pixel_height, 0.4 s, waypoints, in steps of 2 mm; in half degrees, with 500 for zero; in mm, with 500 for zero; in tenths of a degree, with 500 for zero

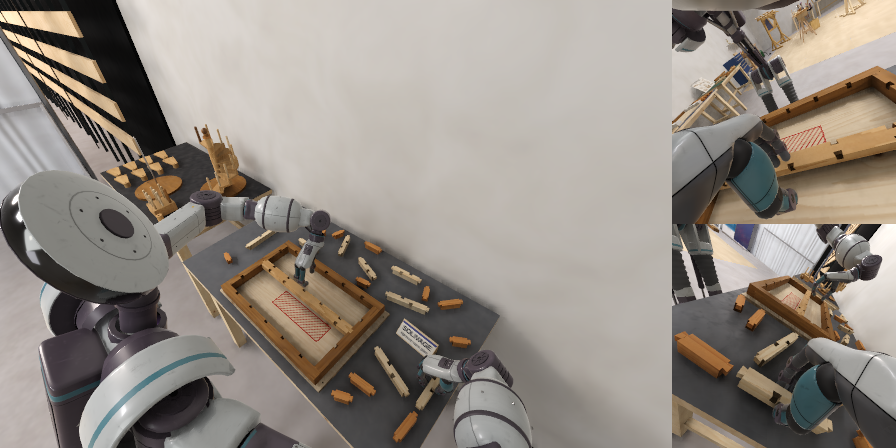R 248 1031 430, -1 100 0, -72 0 69, 19, tips 21 38 153, 34 77 155, 9 77 154. L -179 960 854, -1 100 2, 45 -1 89, 45, tips 21 -25 153, 33 -91 155, 9 -91 155. Base. Camera 1848, -4 63 78, 100 6 0

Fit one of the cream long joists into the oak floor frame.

R425370442500500500485t502515496i499491497m499492497 L314266444500466500499t500500500i500500500m500500500 B500500500
